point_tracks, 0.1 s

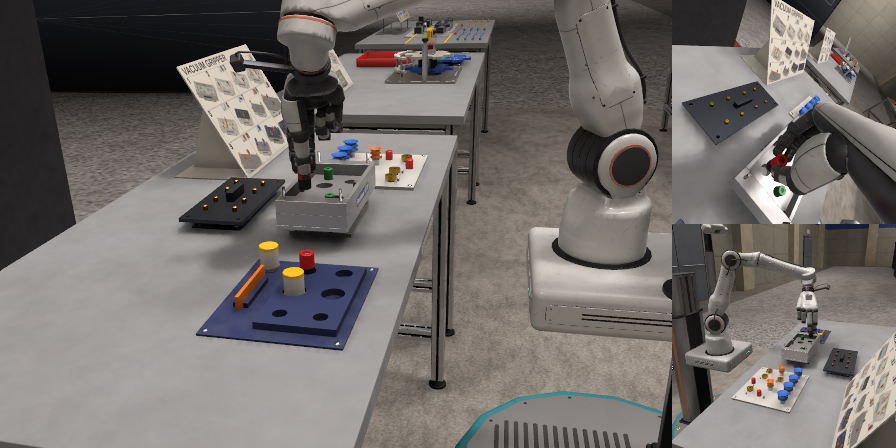R -58 -107 1215, 5 93 36, -6 -36 93, 14, tips 21 49 176, 34 84 178, 9 84 178, -15 61 79, -31 59 72. Base. Camera 468, -4 -93 -37
0: (298.5, 97.9, 1.172)
1: (303.0, 166.5, 1.199)
2: (302.7, 161.4, 1.231)
3: (0.021, 0.049, 0.176)
4: (0.034, 0.084, 0.178)
5: (0.009, 0.084, 0.178)
6: (-0.015, 0.061, 0.079)
7: (-0.031, 0.059, 0.072)
base: (0.000, 0.000, 0.000)

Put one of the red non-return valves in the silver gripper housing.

0: (299.0, 102.3, 1.172)
1: (303.2, 169.6, 1.207)
2: (303.0, 166.4, 1.225)
3: (0.023, 0.064, 0.172)
4: (0.032, 0.075, 0.176)
5: (0.009, 0.077, 0.175)
